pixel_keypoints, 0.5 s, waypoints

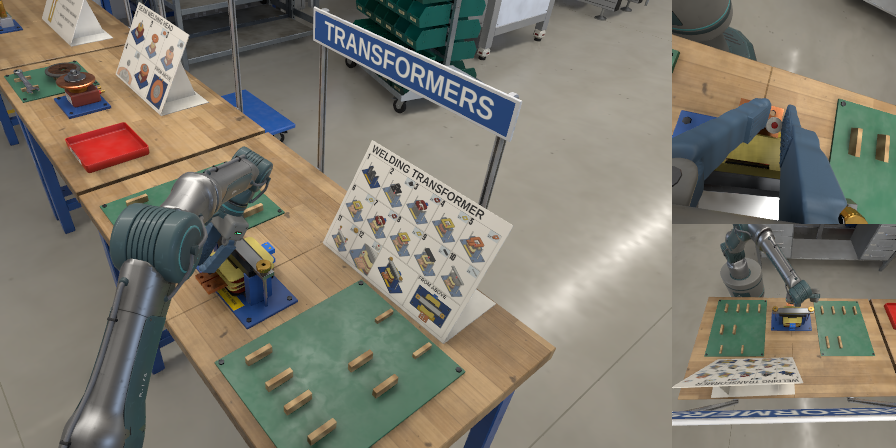R -305 86 1199, -49 81 31, -59 -58 56, 18. Base. Camera 929, 4 -77 -63

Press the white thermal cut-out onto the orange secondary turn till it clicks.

R389492500368560505365552496 B500500500
